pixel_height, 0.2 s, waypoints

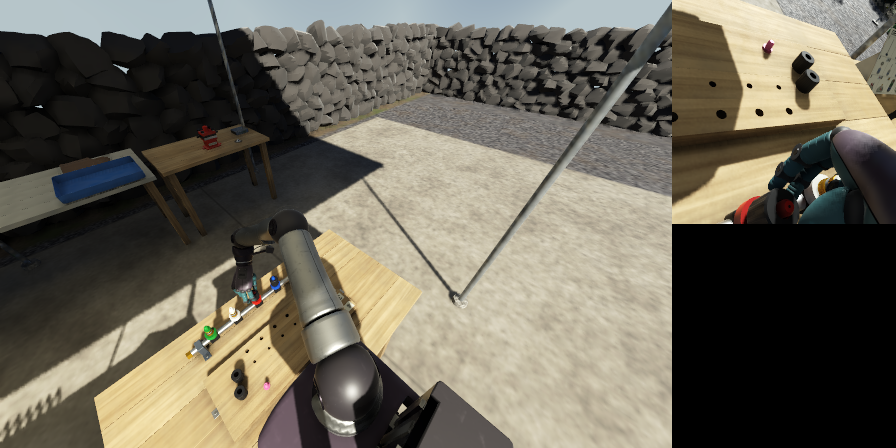R -329 816 473, 2 100 1, 1 1 -100, 29, tips 14 23 124, 24 67 126, 6 68 125, -10 40 66, -22 39 59. Base. Camera 887, 0 68 74, 100 0 0

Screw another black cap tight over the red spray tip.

R253293072501564501494t501506499i499495499m500498499r500500499l501500499 B500500500
